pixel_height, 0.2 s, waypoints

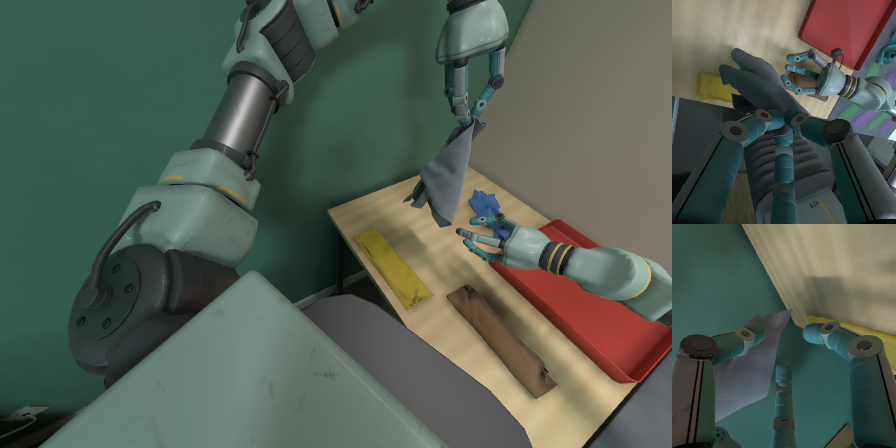R 327 440 335, -50 47 73, -58 44 -68, 42, tips 0 -29 147, 25 15 147, -25 15 147. L 236 186 409, 31 93 -20, 94 -34 -10, 1, tips 0 8 148, 5 -4 148, -8 -5 149. Base. Camera 591, 0 77 64, 100 0 0

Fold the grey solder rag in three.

R463229143500500500501t500500500i500500500m500500500 L467113405500500500503t500486492i485510489m519512488 B500500500
